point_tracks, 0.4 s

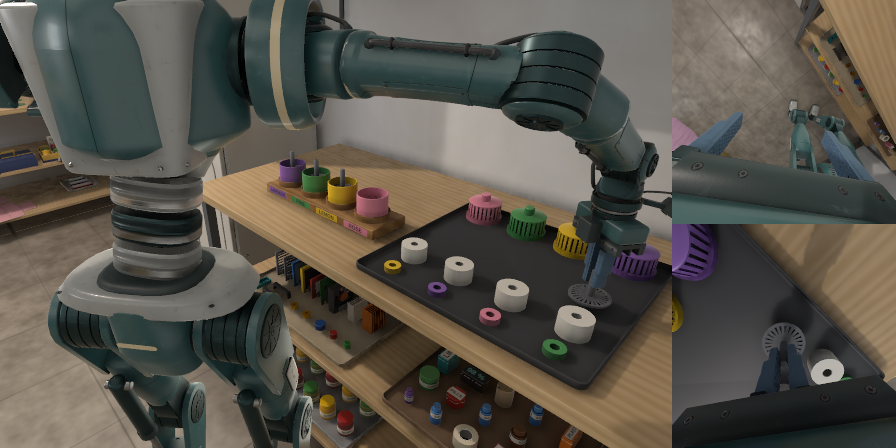R 441 91 763, 2 90 45, 13 44 -89, 11. L -504 -213 986, 2 89 45, 99 6 -16, 110. Base. Camera 502, -2 -89 -45
0: (611.5, 212.5, 0.709)
1: (587.8, 271.3, 0.777)
2: (599.5, 281.3, 0.749)
10: (92.1, 69.8, 0.932)
11: (133.6, 127.4, 0.976)
12: (80.3, 126.1, 0.997)
base: (0.000, 0.000, 0.000)

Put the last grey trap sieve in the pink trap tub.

0: (553.0, 181.4, 0.756)
1: (536.9, 240.8, 0.818)
2: (542.9, 246.2, 0.800)
10: (92.1, 69.9, 0.932)
11: (133.6, 127.5, 0.976)
12: (80.2, 126.2, 0.997)
